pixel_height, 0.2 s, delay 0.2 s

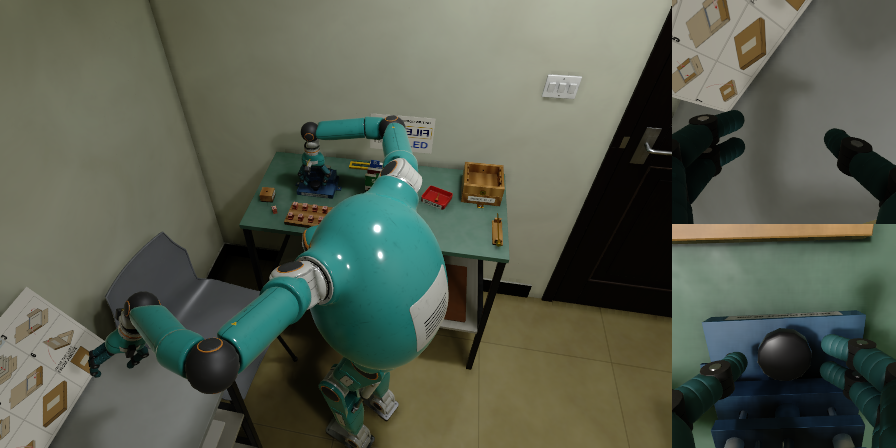R -134 1196 1448, 0 100 0, -98 0 21, 56, tips 0 -37 146, 12 36 147, -12 36 147. L -588 1033 569, -54 83 -14, 72 54 43, 60, tips 0 40 145, 12 -38 147, -12 -38 146. Base. Camera 1257, -3 70 71, 100 4 0

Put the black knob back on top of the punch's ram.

R315183050500500500501t500500500i500500500m500500500 L113365224500500500501t500500500i500500500m500501500 B500500500
